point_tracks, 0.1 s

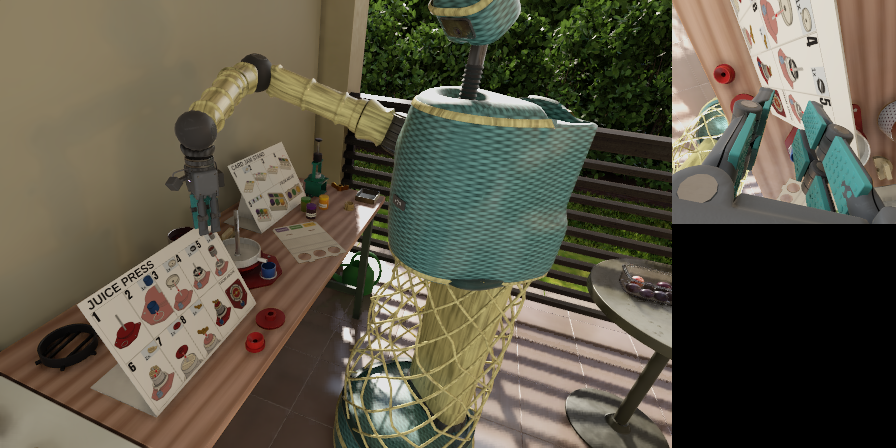R -322 -2 951, -6 89 46, -59 -40 70, 30. Base. Camera 774, 8 -88 -47
0: (200.4, 176.7, 0.896)
1: (209.0, 226.3, 0.933)
2: (202.0, 218.3, 0.969)
base: (0.000, 0.000, 0.000)

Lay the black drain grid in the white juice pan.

0: (200.7, 176.3, 0.898)
1: (209.2, 225.9, 0.934)
2: (202.2, 218.0, 0.970)
base: (0.000, 0.000, 0.048)
